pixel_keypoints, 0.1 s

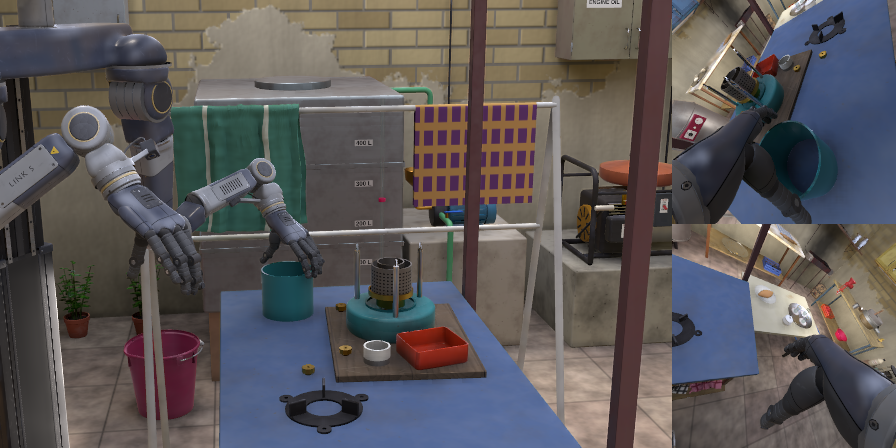R -251 77 1289, 0 97 26, 88 12 -46, 96, tips 15 -12 123, 21 106 124, 4 106 125, -13 107 122, -28 104 102. L -116 109 2051, -2 97 25, -73 -18 66, 96, tips 15 32 111, 22 -125 111, 4 -126 113, -13 -126 109, -29 -119 90. Base. Camera 735, -1 -97 -26

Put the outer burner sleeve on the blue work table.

R324458500298569500361586500 L450474496433541496467556496t500500500i500500500m500501500r500500500l500498498 B500500500
